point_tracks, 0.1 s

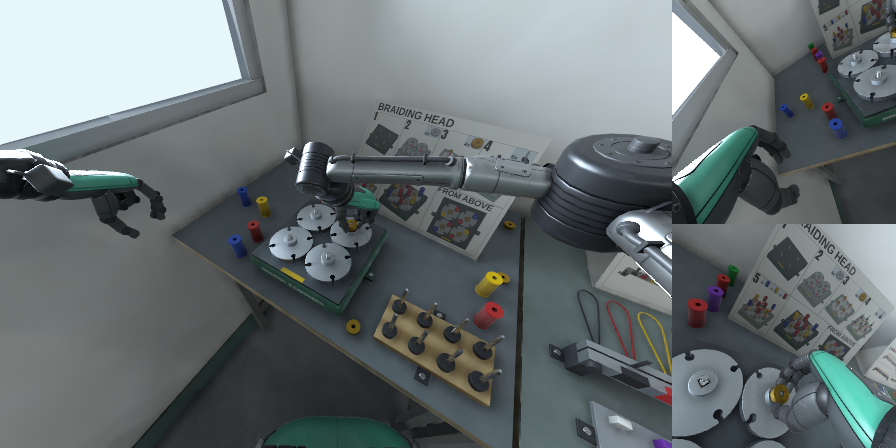R 38 1 535, -1 71 70, 77 -44 46, 18, tips 14 29 124, 23 64 125, 6 62 124, -10 43 56, -22 42 51. L -380 -4 446, 0 71 70, -27 68 -68, 38, tips 15 -20 124, 24 -73 125, 6 -73 126, -10 -40 66, -21 -39 60. Base. Head 1 36. Camera 469, 0 -71 -71
0: (354.6, 181.1, 0.450)
1: (345.0, 227.0, 0.526)
2: (356.8, 219.9, 0.543)
3: (0.014, 0.029, 0.124)
4: (0.023, 0.064, 0.125)
5: (0.006, 0.062, 0.124)
6: (-0.010, 0.043, 0.056)
7: (-0.022, 0.042, 0.051)
10: (99.1, 168.0, 0.362)
11: (130.9, 231.4, 0.426)
12: (155.9, 211.8, 0.466)
13: (0.015, -0.020, 0.124)
14: (0.024, -0.073, 0.125)
15: (0.006, -0.073, 0.126)
16: (-0.010, -0.040, 0.066)
17: (-0.021, -0.039, 0.060)
base: (0.000, 0.000, 0.000)
head: (0.017, 0.628)

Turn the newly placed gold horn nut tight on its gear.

0: (353.6, 180.7, 0.450)
1: (346.9, 224.6, 0.531)
2: (355.2, 221.5, 0.538)
3: (0.018, 0.052, 0.116)
4: (0.022, 0.051, 0.121)
5: (0.006, 0.056, 0.121)
6: (-0.011, 0.042, 0.056)
7: (-0.021, 0.041, 0.051)
10: (99.2, 167.6, 0.362)
11: (131.0, 231.1, 0.426)
12: (156.0, 211.5, 0.466)
head: (0.020, 0.629)
